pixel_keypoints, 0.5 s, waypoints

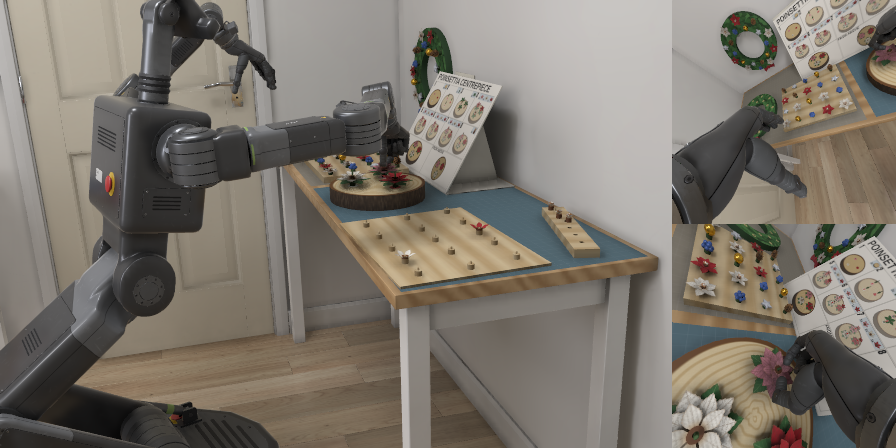R 136 -151 1878, 6 95 30, 36 -30 88, 10, tips 17 29 107, 18 63 109, 6 45 66, -10 42 59, -22 41 53. L -231 -385 2024, 5 95 30, -85 20 -48, 96, tips 15 12 123, 21 -106 124, 4 -106 125, -13 -107 122, -28 -104 102. Base. Camera 501, -5 -95 -30

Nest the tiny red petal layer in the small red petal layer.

R549345500549416498552411502t500495500i499506500m500499505r500499505l500500503 L414230500 B500500500
